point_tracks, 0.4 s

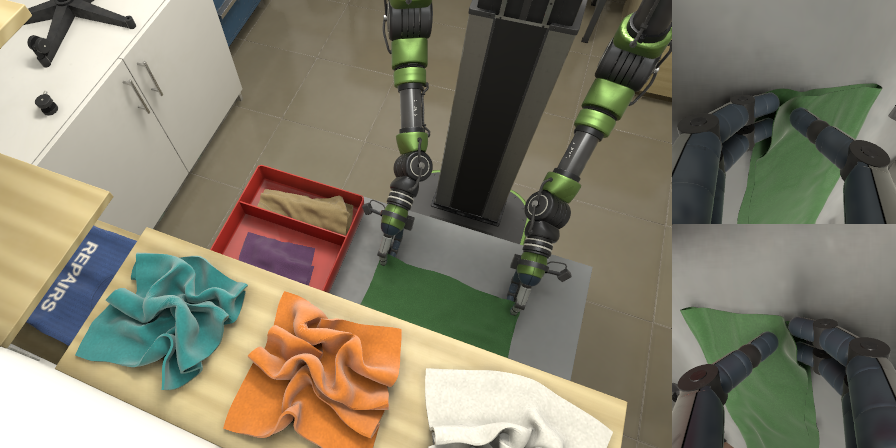R 125 83 1270, -13 83 54, 41 -45 79, 9, tips 0 -13 145, 12 13 146, -12 12 147. L 418 191 1184, -13 84 53, -31 48 -82, 9, tips 0 13 145, 12 -12 146, -12 -13 146. Base. Camera 1183, -8 -48 -88
0: (394.0, 216.0, 1.205)
1: (383.0, 259.1, 1.258)
2: (386.8, 253.4, 1.281)
3: (0.000, -0.013, 0.145)
4: (0.012, 0.013, 0.146)
5: (-0.012, 0.012, 0.147)
10: (531.1, 264.0, 1.119)
11: (513.8, 308.5, 1.172)
12: (514.0, 301.0, 1.195)
13: (0.000, 0.013, 0.145)
14: (0.012, -0.012, 0.146)
15: (-0.012, -0.013, 0.146)
base: (0.000, 0.000, 0.000)

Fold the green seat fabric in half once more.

0: (393.5, 215.3, 1.200)
1: (381.8, 259.5, 1.250)
2: (387.4, 251.1, 1.282)
3: (0.000, -0.020, 0.145)
4: (0.012, 0.019, 0.146)
5: (-0.012, 0.020, 0.147)
10: (532.2, 264.0, 1.113)
11: (514.7, 309.8, 1.163)
12: (515.2, 298.7, 1.196)
13: (0.000, 0.020, 0.145)
14: (0.012, -0.020, 0.146)
15: (-0.012, -0.020, 0.146)
